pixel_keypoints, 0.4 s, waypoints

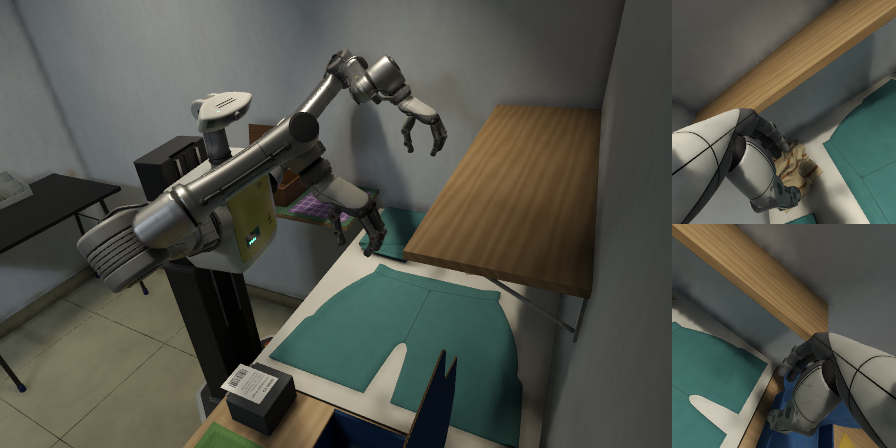R 41 34 865, 9 86 51, 89 16 -42, 48, tips 13 19 134, 25 83 135, 7 84 135, -11 85 131. L 242 -210 1224, 10 85 52, -91 -13 39, 49, tips 13 -18 134, 25 -83 136, 6 -83 135, -11 -85 131. Base. Camera 904, -10 -85 -52

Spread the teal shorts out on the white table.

R528531593516593589546606585t500499500i500501500m500500500r500499500 L588405539575460538601464536t500501500i500500500m500499500r500500500 B500500500
